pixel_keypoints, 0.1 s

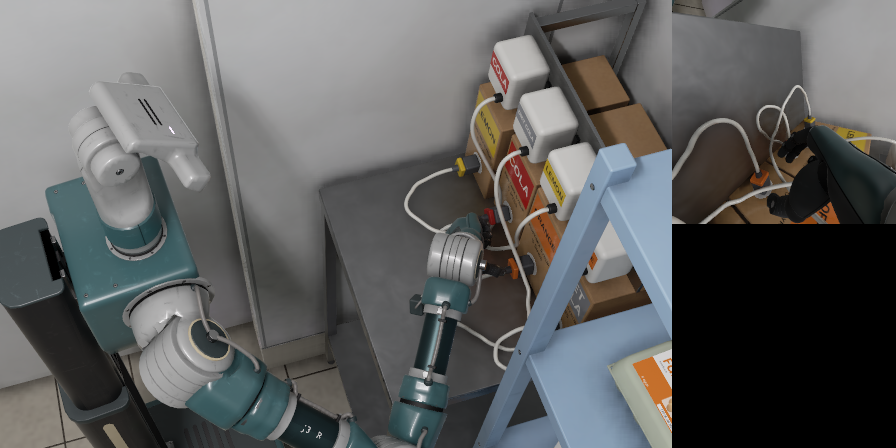R 257 59 1565, 69 29 66, -42 -58 70, 49, tips 13 14 124, 24 78 126, 6 78 126, -10 40 66, -21 39 61. Base. Camera 1498, 0 -51 -86

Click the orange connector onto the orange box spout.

R577523484631574484616535482t501501500i500500500m500500500r500500500l500500498 B500500500
